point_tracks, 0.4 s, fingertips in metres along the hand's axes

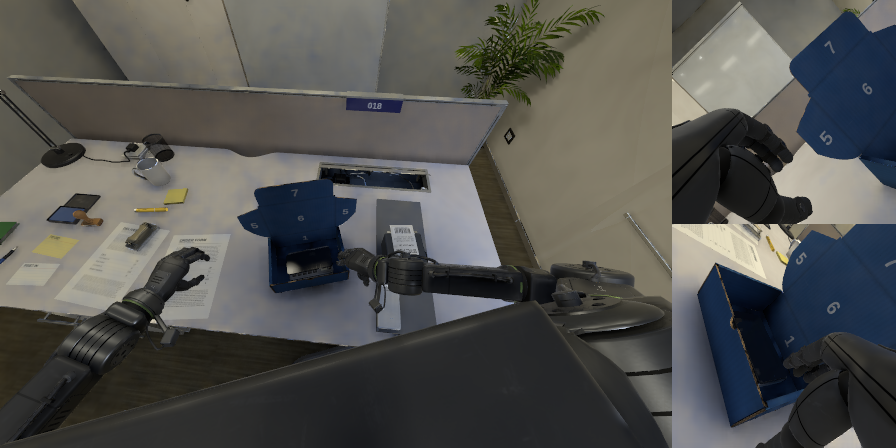R 46 136 628, -7 46 88, -77 -59 25, 81, tips 12 -9 103, 17 88 105, 3 88 105, -10 88 102, -24 87 86. L -316 104 529, 12 4 99, -20 98 -2, 33, tips 13 -16 105, 17 -62 105, 4 -62 105, -10 -63 102, -23 -64 91. Base. Camera 1459, 0 -55 -83
0: (358.4, 257.3, 0.522)
1: (366.0, 283.3, 0.615)
2: (337.8, 260.1, 0.641)
3 thumb: (0.012, -0.009, 0.103)
4 index: (0.017, 0.088, 0.105)
5 middle: (0.003, 0.088, 0.105)
6 ring: (-0.010, 0.088, 0.102)
7 little: (-0.024, 0.087, 0.086)
10: (154.1, 277.0, 0.410)
11: (198.7, 278.1, 0.529)
12: (203.4, 256.0, 0.530)
13 thumb: (0.013, -0.016, 0.105)
14 index: (0.017, -0.062, 0.105)
15 middle: (0.004, -0.062, 0.105)
16 ring: (-0.010, -0.063, 0.102)
17 little: (-0.023, -0.064, 0.091)
base: (0.000, 0.000, 0.000)

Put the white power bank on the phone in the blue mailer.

0: (398.2, 276.8, 0.505)
1: (404.5, 297.3, 0.600)
2: (368.3, 284.4, 0.615)
5 middle: (0.004, 0.087, 0.105)
6 ring: (-0.010, 0.089, 0.102)
10: (154.2, 277.0, 0.410)
11: (198.8, 278.1, 0.528)
12: (203.5, 256.0, 0.529)
13 thumb: (0.013, -0.016, 0.104)
16 ring: (-0.010, -0.062, 0.102)
